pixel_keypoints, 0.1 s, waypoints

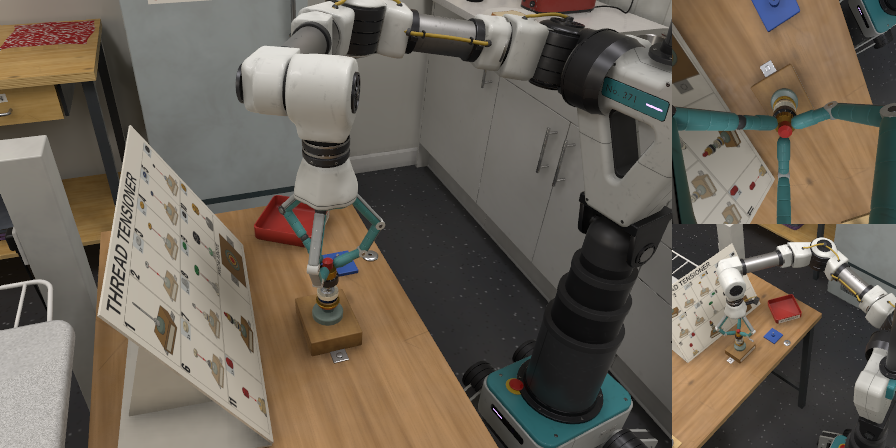R -13 80 809, 0 81 58, 75 39 -54, 18, tips 0 -15 167, 14 8 167, -14 8 167. Camera 640, 1 -81 -58

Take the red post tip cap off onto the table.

R490479500483573497497586503t500506500i496498500m505498500
